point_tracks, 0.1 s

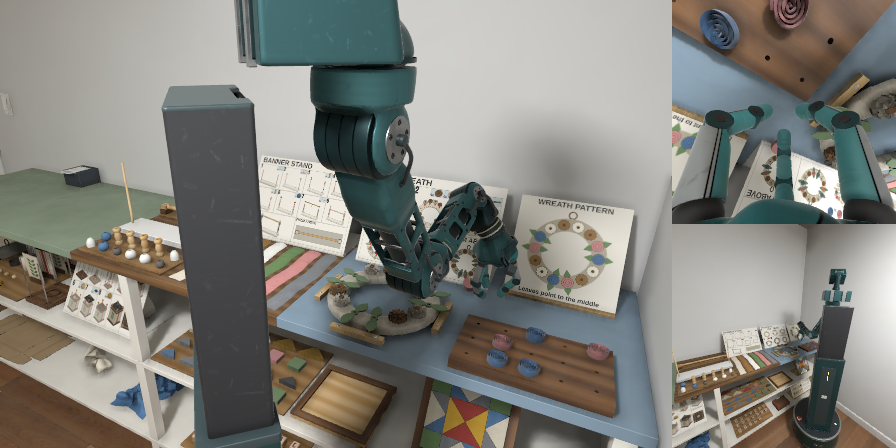R 373 158 1109, 6 87 49, -89 -17 42, 32, tips 0 -24 152, 21 12 152, -21 12 152. Base. Camera 1535, 0 -93 -38
0: (494.4, 246.4, 1.050)
1: (500.1, 290.7, 1.098)
2: (478.0, 285.7, 1.120)
3: (0.000, -0.024, 0.152)
4: (0.021, 0.012, 0.152)
5: (-0.021, 0.012, 0.152)
base: (0.000, 0.000, 0.000)

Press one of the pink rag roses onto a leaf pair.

0: (506.3, 249.7, 1.039)
1: (512.2, 291.5, 1.095)
2: (490.5, 285.0, 1.121)
3: (0.000, -0.025, 0.152)
base: (0.000, 0.000, 0.001)
